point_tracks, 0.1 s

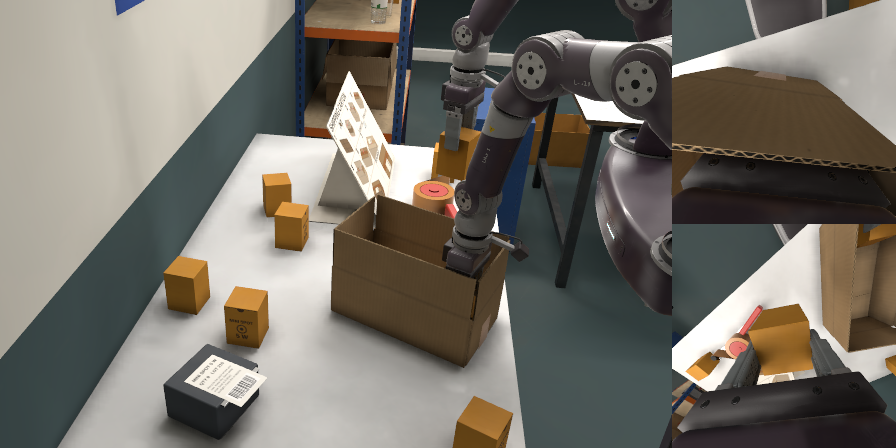R 261 -181 1426, -2 86 51, -56 41 -72, 65. L 239 143 1275, -2 86 51, -55 41 -73, 72. Base. Camera 1630, 3 -86 -51
0: (465.2, 82.5, 1.365)
1: (466.6, 131.0, 1.457)
2: (449.7, 143.8, 1.396)
10: (469.6, 244.8, 1.214)
11: (451.4, 310.7, 1.242)
12: (471.3, 286.9, 1.308)
base: (0.000, 0.000, 0.000)

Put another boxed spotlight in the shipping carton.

0: (465.5, 82.0, 1.364)
1: (466.1, 131.2, 1.453)
2: (450.7, 142.8, 1.398)
10: (473.3, 221.3, 1.189)
11: (454.7, 289.2, 1.216)
12: (474.9, 266.1, 1.283)
